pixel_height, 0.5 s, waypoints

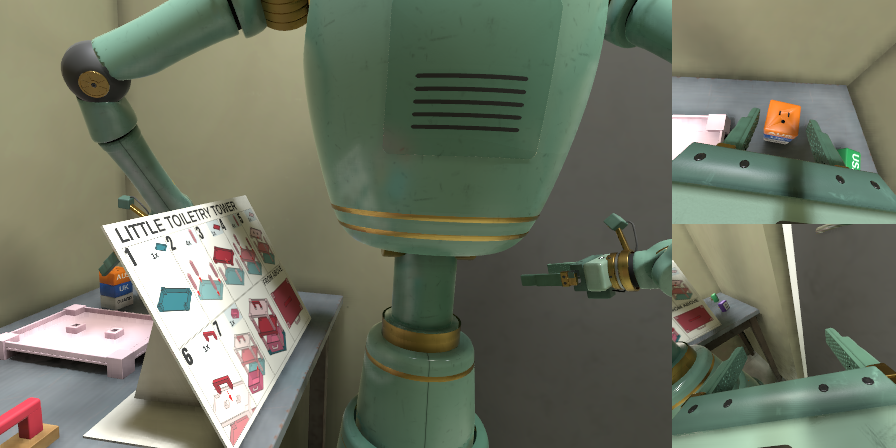R 411 206 761, -62 28 73, 76 -3 65, 110. L -471 251 871, -70 65 29, 38 0 92, 66. Base. Camera 346, 1 16 99, 100 -4 0

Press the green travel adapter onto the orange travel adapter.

R541273141 L129252125505482485500 B500500500
